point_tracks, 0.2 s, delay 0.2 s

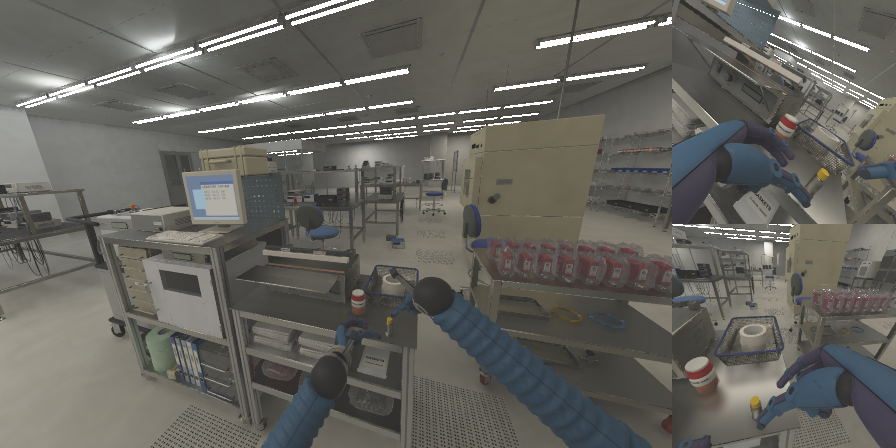R 205 275 713, -39 65 65, 77 -16 62, 23, tips 16 13 145, 15 70 142, 6 33 77, -9 31 70. L 112 346 723, 84 9 54, 51 20 -83, 44, tips 15 -13 144, 24 -71 142, 6 -71 142, -9 -32 70. Camera 581, -5 -97 -24
0: (424.1, 292.4, 0.635)
1: (395.5, 312.1, 0.699)
2: (403.5, 306.7, 0.726)
3: (0.016, 0.013, 0.145)
4: (0.015, 0.070, 0.142)
5: (0.006, 0.033, 0.077)
6: (-0.009, 0.031, 0.070)
10: (338.8, 336.6, 0.659)
11: (376.2, 336.2, 0.697)
12: (363.5, 324.3, 0.750)
13: (0.015, -0.013, 0.144)
14: (0.024, -0.071, 0.142)
15: (0.006, -0.071, 0.142)
16: (-0.009, -0.032, 0.070)

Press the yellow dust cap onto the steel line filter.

0: (428.7, 288.6, 0.612)
1: (398.7, 309.5, 0.676)
2: (406.9, 304.0, 0.704)
3: (0.014, 0.013, 0.145)
5: (0.007, 0.034, 0.080)
10: (336.2, 337.0, 0.651)
11: (374.4, 336.7, 0.688)
12: (361.4, 324.3, 0.743)
13: (0.015, -0.011, 0.143)
